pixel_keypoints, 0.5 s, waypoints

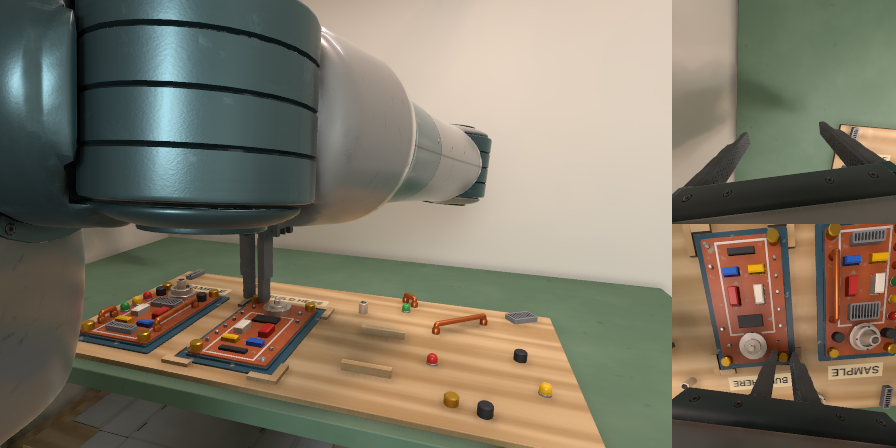R -146 126 811, -3 98 20, -87 -12 48, 23. L -481 -5 1033, -3 98 20, 100 4 -5, 128. Base. Camera 328, 3 -98 -20

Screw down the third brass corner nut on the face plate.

R420506500427603503413598496 L292419500
